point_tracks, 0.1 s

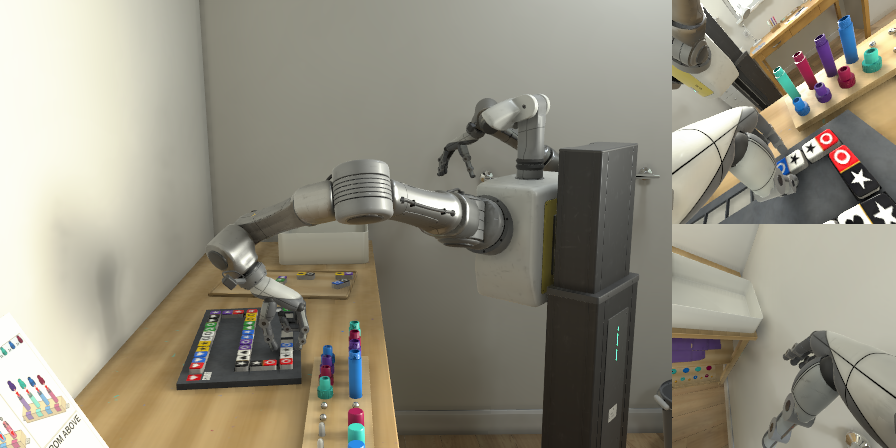R 408 -173 2200, 3 98 20, -72 -12 69, 104, tips 9 -10 133, 25 112 135, 7 113 135, -11 113 131. L -104 251 1349, 2 98 21, -100 4 -7, 20, tips 14 -25 134, 17 -76 135, 7 -47 79, -11 -43 71. Base. Camera 1349, -2 -98 -20
0: (455.3, 136.9, 2.175)
1: (470.5, 173.6, 2.157)
2: (439.8, 171.1, 2.242)
3: (0.009, -0.010, 0.133)
4: (0.025, 0.112, 0.135)
5: (0.007, 0.113, 0.135)
6: (-0.011, 0.113, 0.131)
10: (283.0, 288.1, 1.324)
11: (275.8, 343.5, 1.348)
12: (294.9, 342.6, 1.351)
13: (0.014, -0.025, 0.134)
14: (0.017, -0.076, 0.135)
15: (0.007, -0.047, 0.079)
16: (-0.011, -0.043, 0.071)
base: (0.000, 0.000, 0.000)

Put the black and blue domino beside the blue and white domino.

0: (455.4, 136.9, 2.175)
1: (470.5, 173.6, 2.157)
2: (439.9, 171.1, 2.242)
10: (282.9, 283.3, 1.323)
11: (275.7, 338.9, 1.346)
12: (294.8, 337.9, 1.349)
15: (0.007, -0.047, 0.080)
